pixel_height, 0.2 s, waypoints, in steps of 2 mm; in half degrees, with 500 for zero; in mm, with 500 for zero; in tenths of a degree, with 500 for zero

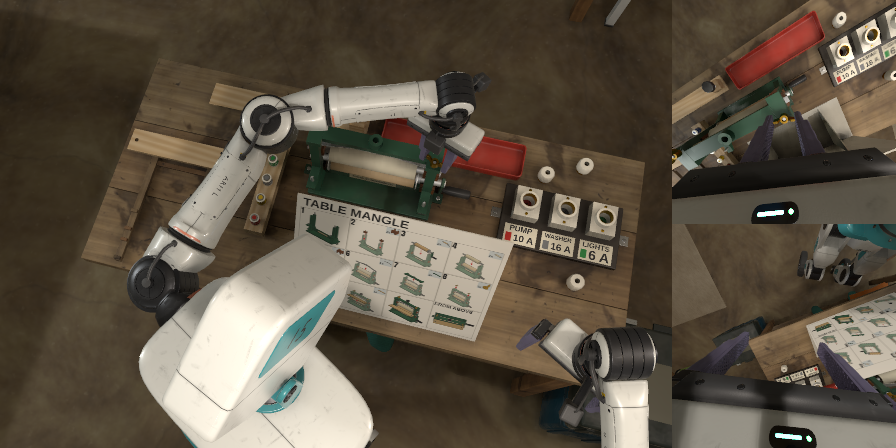R 326 1064 99, 0 100 0, -71 0 70, 128. L 165 1181 524, 0 100 2, 82 1 -57, 39. Base. Camera 2214, -3 95 31, 100 3 0

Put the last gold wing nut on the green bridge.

R557372575 L434159515499568501490 B500500500
